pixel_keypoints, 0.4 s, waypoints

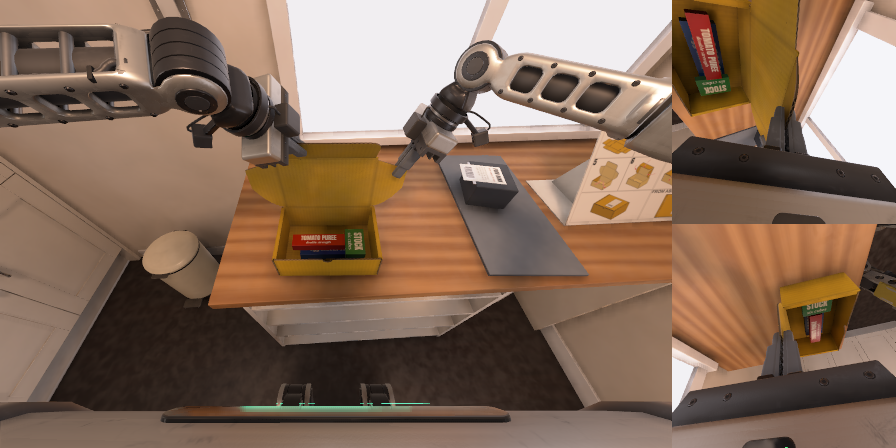R 136 -117 490, -41 57 71, 2 79 -62, 2. L -68 -138 412, 34 4 94, -1 -100 5, 2. Base. Head 0 52. Camera 1308, 0 -62 -79

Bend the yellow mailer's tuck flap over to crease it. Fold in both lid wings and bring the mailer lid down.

R601345501560416496562423504 L421395522462392501463406514
